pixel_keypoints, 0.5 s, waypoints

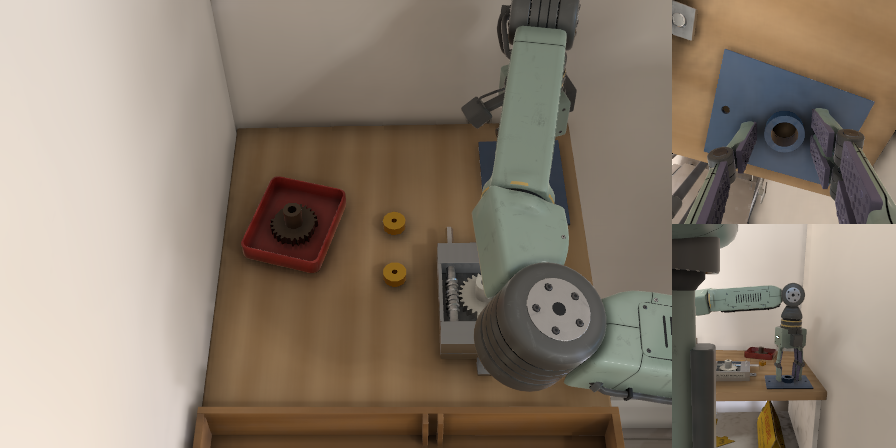R 236 -69 1272, 6 62 78, -29 -74 61, 50. Camera 992, -6 -62 -78

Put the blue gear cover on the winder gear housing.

R695317501690431511681406492
